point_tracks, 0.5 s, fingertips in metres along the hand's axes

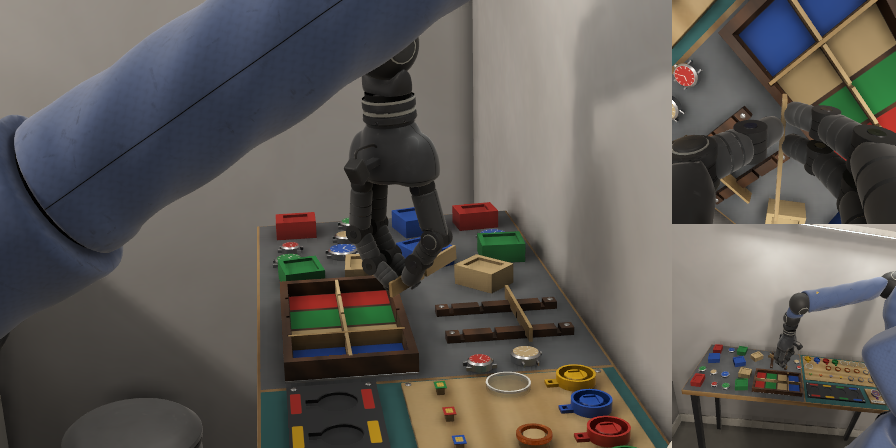R 78 52 1302, 10 94 33, -78 -13 61, 0, tips 0 -12 176, 15 9 178, -15 9 178. Base. Camera 550, -5 -95 -32
0: (393.4, 169.1, 1.263)
1: (408.8, 269.1, 1.296)
2: (394.7, 266.3, 1.308)
3 thumb: (0.000, -0.012, 0.176)
4 index: (0.015, 0.009, 0.178)
5 middle: (-0.015, 0.009, 0.178)
base: (0.000, 0.000, 0.000)

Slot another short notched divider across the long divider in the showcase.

0: (318.2, 173.4, 1.277)
1: (321.5, 273.9, 1.309)
2: (318.6, 267.6, 1.328)
3 thumb: (0.000, 0.006, 0.167)
4 index: (0.015, -0.004, 0.172)
5 middle: (-0.015, -0.006, 0.171)
